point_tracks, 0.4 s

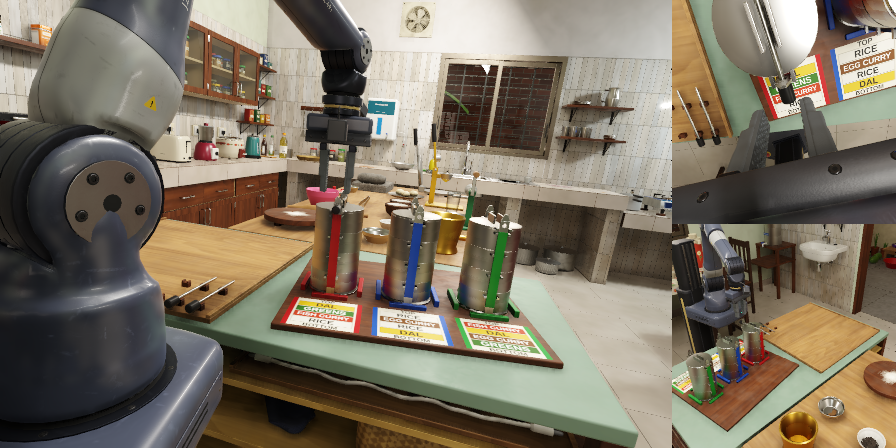R -1 -68 700, -8 97 22, 99 11 -11, 31. Base. Camera 316, 9 -97 -22
0: (340.2, 115.3, 0.673)
1: (320.2, 183.4, 0.702)
2: (348.7, 186.3, 0.697)
base: (0.000, 0.000, 0.000)

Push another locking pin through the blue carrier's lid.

0: (304.0, 104.8, 0.649)
1: (284.6, 175.6, 0.680)
2: (313.5, 178.7, 0.672)
